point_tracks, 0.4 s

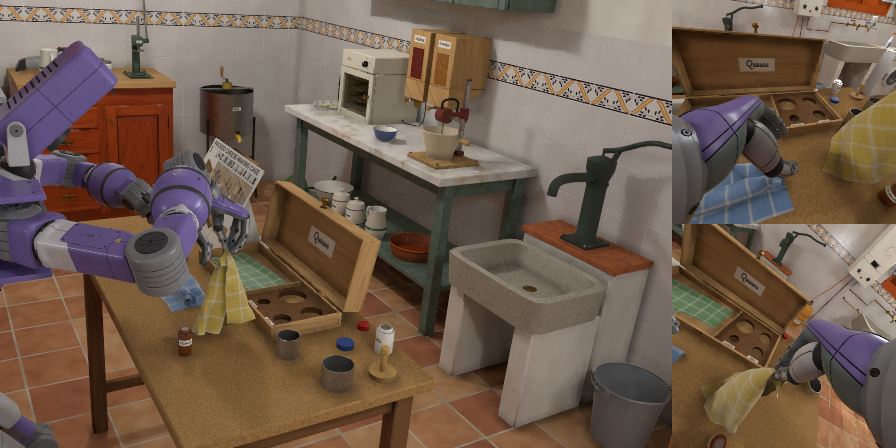R -243 48 1561, -6 93 36, 86 -13 49, 0, tips 15 40 125, 21 51 126, 4 49 125, -13 47 122. L -369 94 1779, 26 94 -21, -86 12 -50, 47, tips 15 -16 124, 21 -78 125, 4 -78 125, -13 -78 122. Base. Camera 877, 8 -93 -35
0: (228.4, 194.2, 1.517)
1: (224.0, 244.9, 1.556)
2: (232.2, 243.6, 1.565)
3: (0.015, 0.040, 0.125)
4: (0.021, 0.051, 0.126)
5: (0.004, 0.049, 0.125)
6: (-0.013, 0.047, 0.122)
10: (182.9, 215.5, 1.804)
11: (180.0, 261.0, 1.762)
12: (204.8, 257.3, 1.796)
13: (0.015, -0.016, 0.124)
14: (0.021, -0.078, 0.125)
15: (0.004, -0.078, 0.125)
16: (-0.013, -0.078, 0.122)
base: (0.000, 0.000, 0.000)

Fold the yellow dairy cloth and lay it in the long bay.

0: (228.5, 191.6, 1.515)
1: (224.0, 242.4, 1.554)
2: (232.3, 241.1, 1.563)
3: (0.019, 0.075, 0.107)
4: (0.019, 0.031, 0.117)
5: (0.005, 0.040, 0.120)
10: (181.7, 215.6, 1.806)
11: (179.2, 260.8, 1.761)
12: (204.1, 256.9, 1.795)
13: (0.015, -0.015, 0.124)
14: (0.021, -0.078, 0.126)
16: (-0.013, -0.077, 0.122)
